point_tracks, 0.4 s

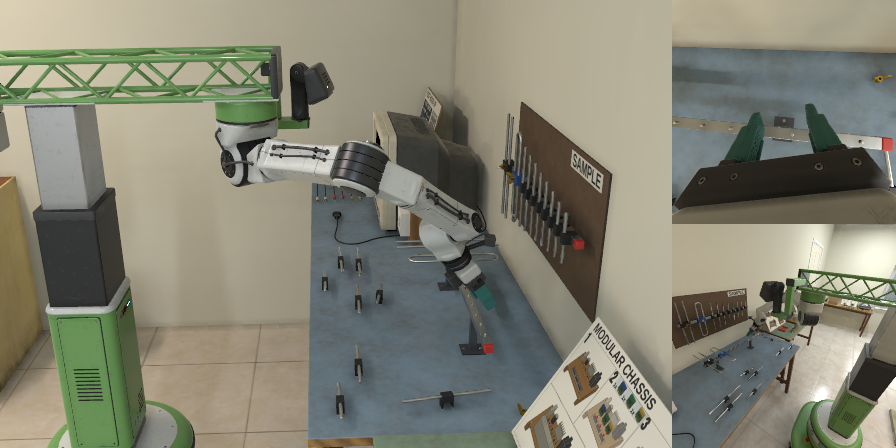R 357 178 1807, 54 72 43, 27 34 -90, 56. Base. Camera 978, -2 -93 -36
0: (459.3, 262.0, 1.755)
1: (475.8, 289.9, 1.842)
2: (489.9, 303.4, 1.773)
base: (0.000, 0.000, 0.000)

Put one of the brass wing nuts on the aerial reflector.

0: (473.5, 282.8, 1.655)
1: (488.0, 310.6, 1.745)
2: (505.6, 325.3, 1.678)
